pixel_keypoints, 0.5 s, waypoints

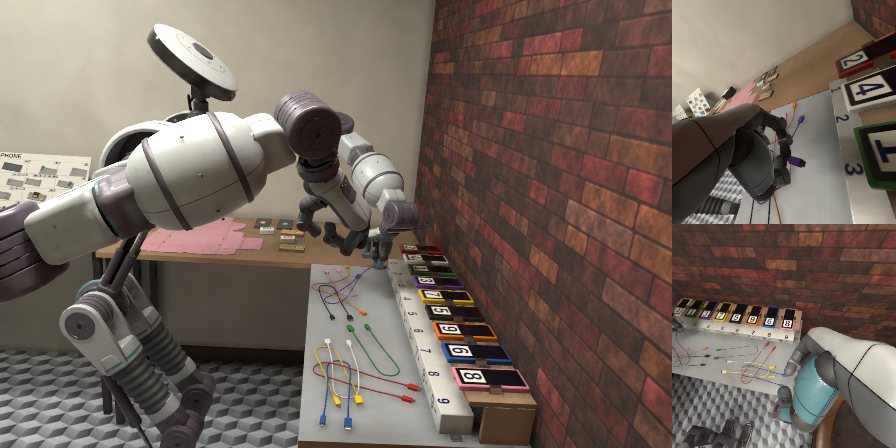R -23 32 924, -40 61 69, 88 47 9, 9, tips 24 37 133, 26 79 135, 8 54 93. L 122 143 1678, -14 94 31, 47 34 -82, 0, tips 23 -50 132, 35 -63 134, 9 -55 80. Base. Camera 707, 6 -96 -28

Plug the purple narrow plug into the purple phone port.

R514460500478518500495531500t500500500i500500500m500500500 L547523454542578454540574456t502492496i494507496m500499499 B500500500
